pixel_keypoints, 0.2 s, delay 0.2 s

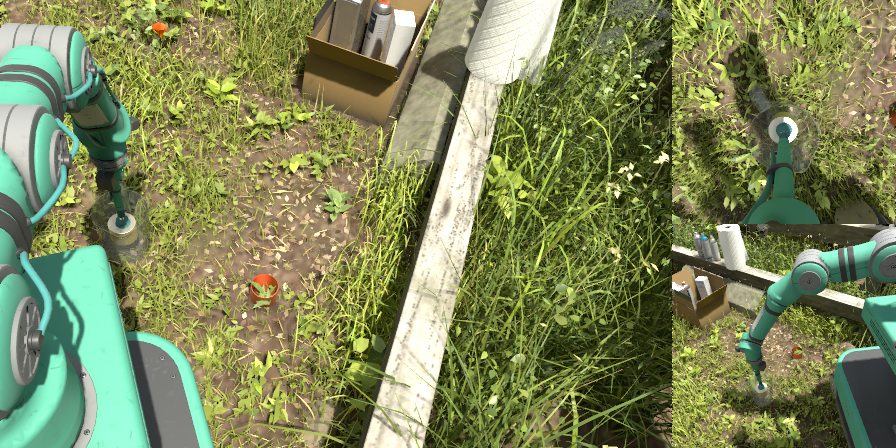R -476 -2 1365, -15 60 79, 98 20 4, 0. Camera 1257, 15 -59 -79

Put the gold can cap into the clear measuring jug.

R285469532286516530295518530
